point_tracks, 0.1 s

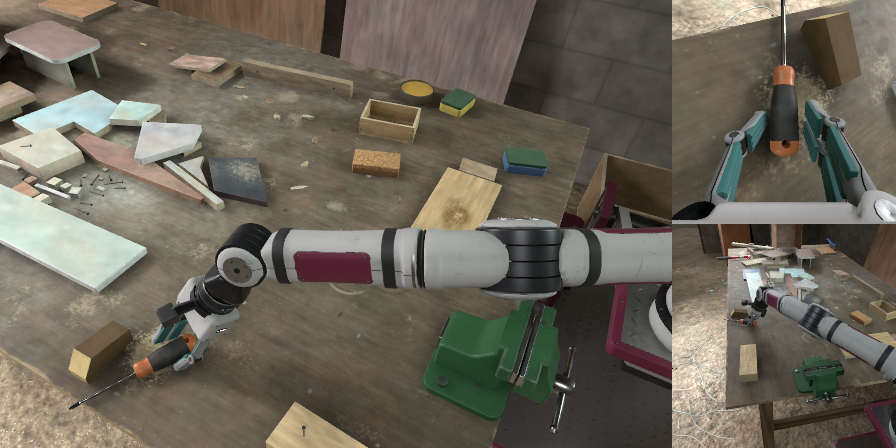R -257 200 817, -56 64 52, -54 -76 36, 47. Camera 747, 4 -72 -69
0: (207.3, 305.7, 0.754)
1: (184.4, 365.2, 0.805)
2: (166.6, 329.7, 0.829)

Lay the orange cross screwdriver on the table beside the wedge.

0: (208.2, 305.7, 0.753)
1: (185.4, 365.3, 0.804)
2: (167.4, 329.6, 0.828)
